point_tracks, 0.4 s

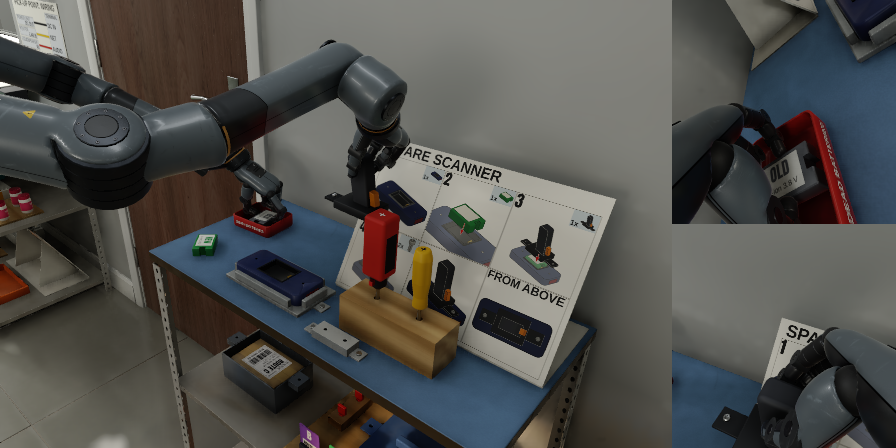R 47 -99 962, -33 66 68, 67 -35 66, 22, tips 18 25 123, 25 63 125, 6 63 125, -14 43 56. L -164 -14 1314, 6 83 55, -93 -15 34, 23, tips 16 -20 108, 26 -74 109, 6 -45 64, -14 -42 57. Base. Camera 610, 0 -89 -46
0: (389.8, 110.4, 0.881)
1: (354.2, 169.1, 0.948)
2: (369.6, 162.3, 0.976)
3: (0.018, 0.025, 0.123)
4: (0.025, 0.063, 0.125)
5: (0.006, 0.063, 0.125)
6: (-0.014, 0.043, 0.056)
10: (258.0, 172.1, 1.248)
11: (256.9, 215.8, 1.321)
12: (273.3, 218.6, 1.307)
13: (0.016, -0.020, 0.108)
14: (0.026, -0.074, 0.109)
15: (0.006, -0.045, 0.064)
16: (-0.014, -0.042, 0.057)
base: (0.000, 0.000, 0.000)

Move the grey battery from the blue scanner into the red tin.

0: (389.8, 110.1, 0.880)
1: (356.9, 167.6, 0.953)
2: (367.0, 163.2, 0.971)
3: (0.021, 0.053, 0.114)
4: (0.024, 0.050, 0.120)
5: (0.006, 0.048, 0.118)
6: (-0.013, 0.043, 0.056)
10: (255.8, 157.1, 1.229)
11: (251.5, 201.8, 1.305)
12: (274.7, 205.4, 1.285)
13: (0.016, -0.007, 0.115)
14: (0.027, -0.084, 0.117)
15: (0.006, -0.045, 0.070)
16: (-0.014, -0.041, 0.063)
